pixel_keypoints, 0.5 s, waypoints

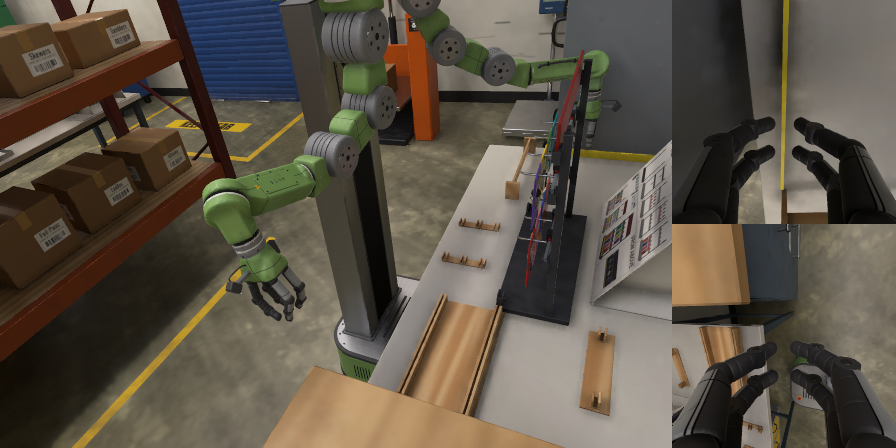R -99 171 957, 39 82 42, -80 7 60, 14, tips 18 -15 147, 18 15 147, -18 15 146, -18 -15 146. L 828 -278 1582, 17 81 57, -50 56 -66, 20, tips 19 18 147, 18 -18 147, -18 -18 146, -18 18 147. Base. Camera 863, -17 -81 -56

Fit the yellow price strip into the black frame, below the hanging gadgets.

R423555500458625498443624502t500500499i500501500m500499500r500500500 L748341515742395514744387514t500500500i500500500m500500500r500500500 B500500500
